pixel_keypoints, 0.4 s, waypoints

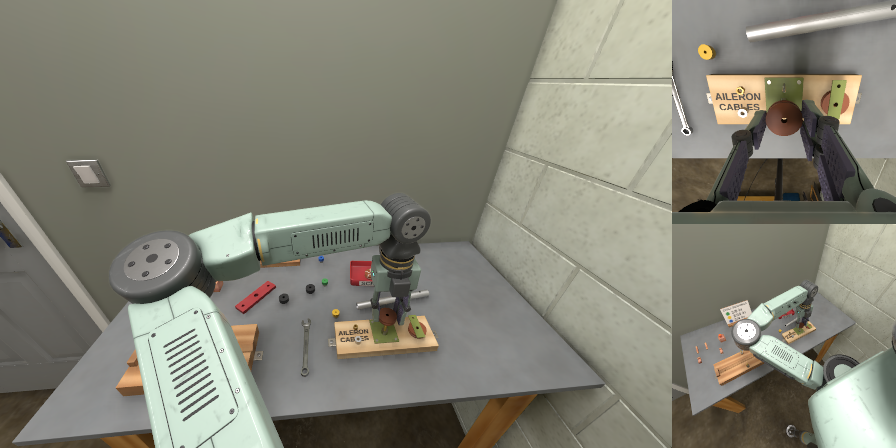R 117 200 546, 0 86 51, 100 -4 7, 40. Base. Camera 547, 0 -86 -51

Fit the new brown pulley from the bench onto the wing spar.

R557574505538634505561631504
